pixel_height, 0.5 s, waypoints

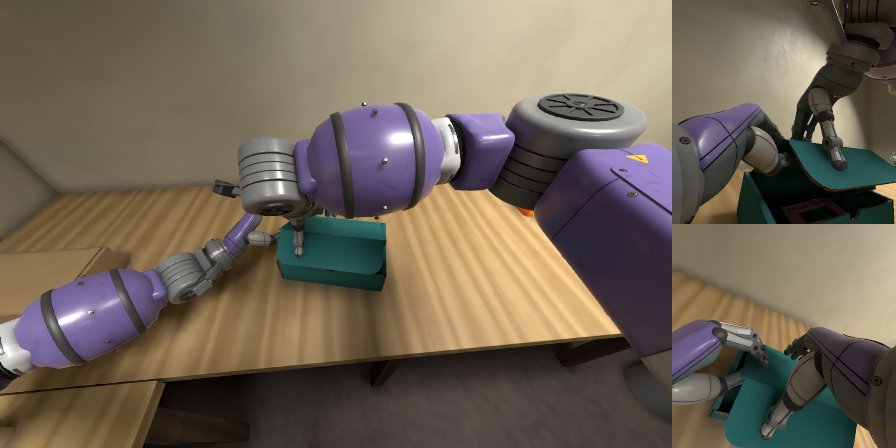R -49 337 313, 0 100 1, 34 -1 94, 96, tips 14 -16 121, 21 104 125, 4 104 125, -12 105 122. L -87 347 326, 90 35 25, -7 69 -72, 1, tips 14 -41 123, 18 -55 124, 5 -59 124, -12 -62 121. Base. Head 0 46. Camera 477, 0 72 69, 100 0 0

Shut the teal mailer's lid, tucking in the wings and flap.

R313223137517500491489t502513504i500500500m500500500r500500500 L294226130499500500499t515461475i502515494m500510495r501508497 B500500500 E500500
